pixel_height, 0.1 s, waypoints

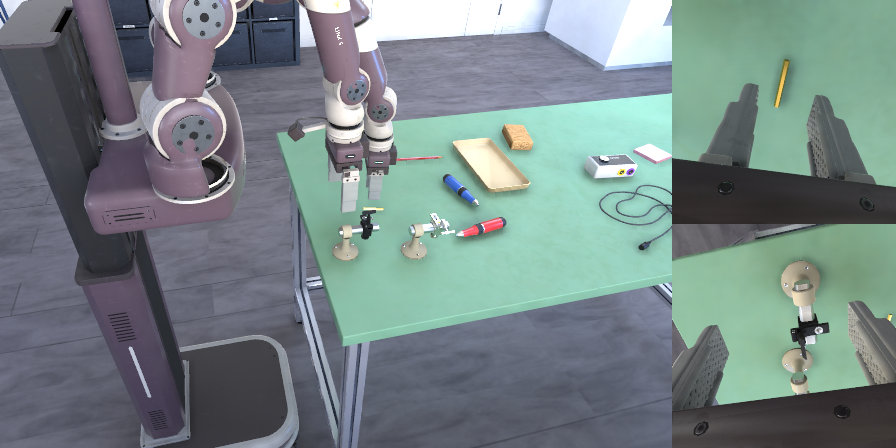R 27 574 794, 0 100 0, -24 0 97, 94. L 111 702 979, 0 100 1, -5 -1 100, 40. Base. Camera 766, 2 64 77, 100 -3 0

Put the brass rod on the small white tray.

R341189192 L373199036499501499500 B501500500
